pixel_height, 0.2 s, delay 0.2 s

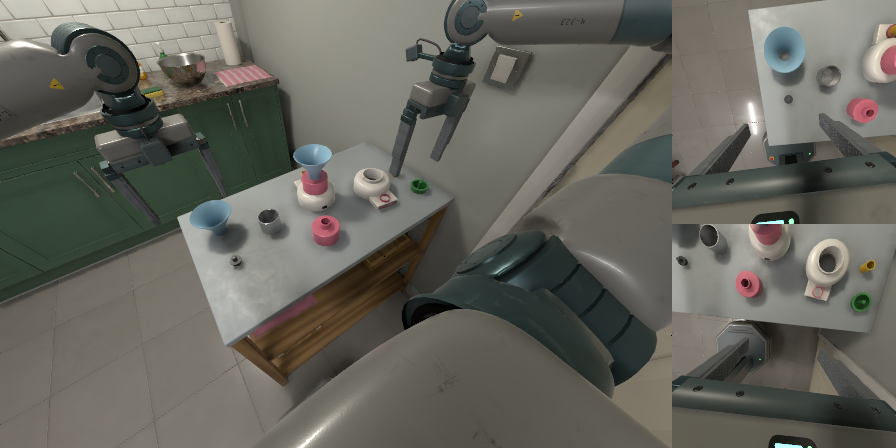R 189 319 470, -8 100 -3, 84 8 54, 128. L -311 350 363, 0 100 0, 79 0 62, 128. Base. Camera 618, 0 76 66, 100 0 0

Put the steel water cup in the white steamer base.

R410172263493510509500 L189202269500500500500 B500500500
